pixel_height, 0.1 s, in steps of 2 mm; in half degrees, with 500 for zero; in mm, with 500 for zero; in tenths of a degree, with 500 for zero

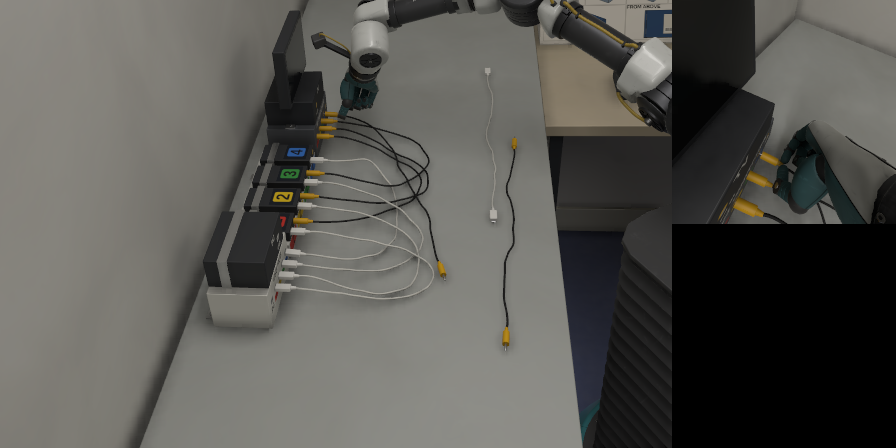R -63 930 1557, -35 92 -17, 13 23 96, 0, tips 18 35 106, 19 52 108, 7 44 74, -10 40 66, -22 39 60. Base. Camera 1815, -5 62 79, 100 8 0

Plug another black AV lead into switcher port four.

R341117443t500505499i500496499m500500497r500500497l501500497 B500500500
